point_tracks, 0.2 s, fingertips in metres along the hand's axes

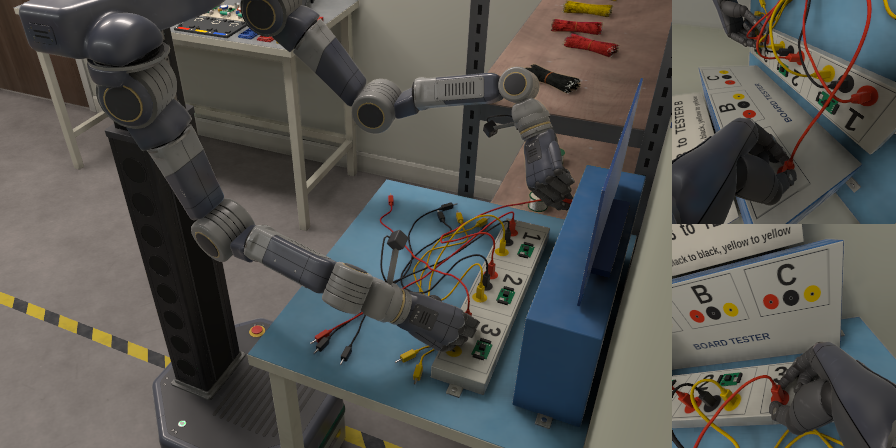R 222 164 1189, 55 18 81, 74 35 -58, 9, tips 15 30 124, 16 64 126, 6 44 74, -10 40 66, -21 39 59. L 443 -46 1308, 73 63 27, 43 -73 53, 0, tips 17 -40 123, 17 -59 125, 7 -45 62, -10 -43 56, -22 -42 51. Base. Camera 896, -5 -80 -59
0: (432.6, 312.4, 1.091)
1: (455.7, 313.9, 1.197)
2: (469.7, 320.9, 1.180)
3 thumb: (0.015, 0.030, 0.124)
4 index: (0.016, 0.064, 0.126)
5 middle: (0.006, 0.044, 0.074)
6 ring: (-0.010, 0.040, 0.066)
7 little: (-0.021, 0.039, 0.059)
10: (525.0, 157.9, 1.275)
11: (567.3, 195.1, 1.313)
12: (564.7, 202.5, 1.303)
13 thumb: (0.017, -0.040, 0.123)
14 index: (0.017, -0.059, 0.125)
15 middle: (0.007, -0.045, 0.062)
16 ring: (-0.010, -0.043, 0.056)
17 little: (-0.022, -0.042, 0.051)
base: (0.000, 0.000, 0.000)

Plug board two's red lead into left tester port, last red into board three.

0: (433.6, 313.0, 1.091)
1: (456.5, 314.4, 1.197)
2: (470.6, 321.5, 1.181)
3 thumb: (0.015, 0.029, 0.124)
4 index: (0.015, 0.064, 0.125)
7 little: (-0.021, 0.039, 0.060)
10: (527.2, 158.3, 1.274)
11: (570.2, 194.8, 1.311)
12: (567.8, 202.3, 1.300)
13 thumb: (0.022, -0.077, 0.101)
14 index: (0.025, -0.019, 0.099)
17 little: (-0.021, -0.041, 0.051)
